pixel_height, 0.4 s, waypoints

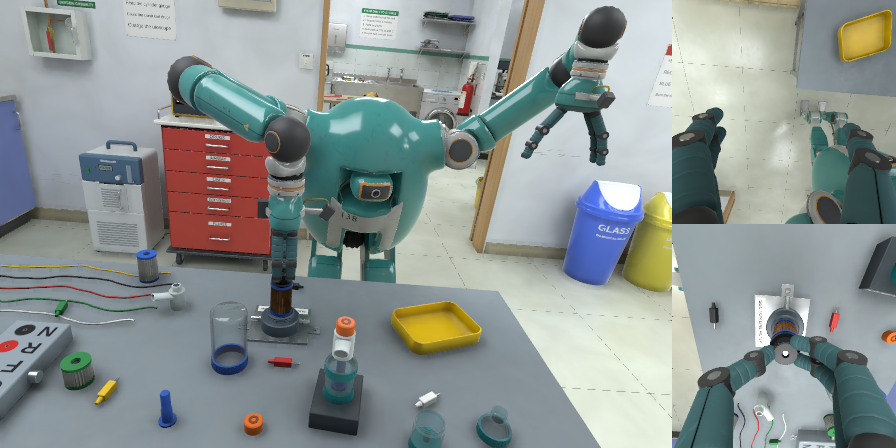R -63 374 650, 0 100 0, 12 0 -99, 16, tips 0 -17 144, 12 15 144, -12 17 145. L 480 164 836, 0 100 0, -100 0 -3, 126, tips 0 75 145, 12 -74 147, -12 -74 147. Base. Camera 500, 3 39 92, 100 -8 0

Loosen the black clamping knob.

R282269127500393500485t500538475i500472486m500469485 L562153337 B500500500
